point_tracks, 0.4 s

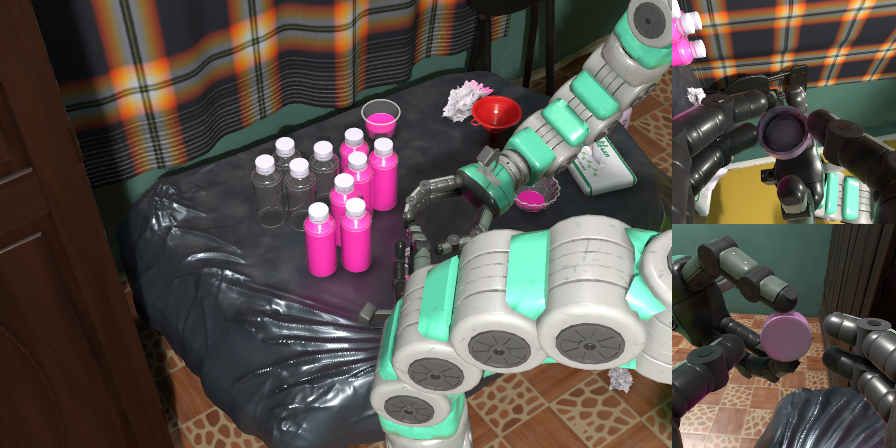R 131 10 1307, -78 55 -29, -62 -62 49, 48, tips 0 -33 145, 12 32 147, -12 32 146. L 107 27 1294, -4 -82 57, 15 -57 -81, 26, tips 0 23 146, 12 -18 146, -12 -23 147. Camera 1240, -3 -68 -74
0: (487.7, 184.9, 1.342)
1: (442.5, 244.8, 1.290)
2: (410.9, 215.4, 1.323)
3: (0.000, -0.033, 0.145)
4: (0.012, 0.032, 0.147)
5: (-0.012, 0.032, 0.146)
10: (418.6, 315.8, 1.226)
11: (413.9, 232.7, 1.276)
12: (407.0, 250.6, 1.313)
13: (0.000, 0.023, 0.146)
14: (0.012, -0.018, 0.146)
15: (-0.012, -0.023, 0.147)

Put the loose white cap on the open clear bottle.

0: (482.2, 189.1, 1.338)
1: (436.5, 249.3, 1.286)
2: (404.9, 219.5, 1.320)
10: (418.6, 315.8, 1.226)
11: (412.8, 235.7, 1.282)
12: (408.2, 247.7, 1.307)
13: (0.000, 0.019, 0.145)
15: (-0.012, -0.017, 0.145)
